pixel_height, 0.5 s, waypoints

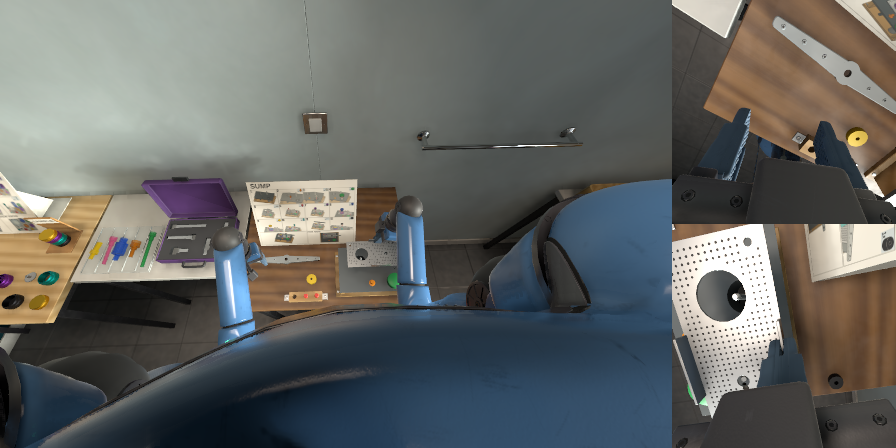R 158 785 348, -25 97 -1, -4 0 100, 2. L -292 791 249, 0 100 0, 91 0 40, 65. Base. Camera 952, 0 89 47, 100 0 0

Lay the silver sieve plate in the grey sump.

R377240155500500500498 B500500500
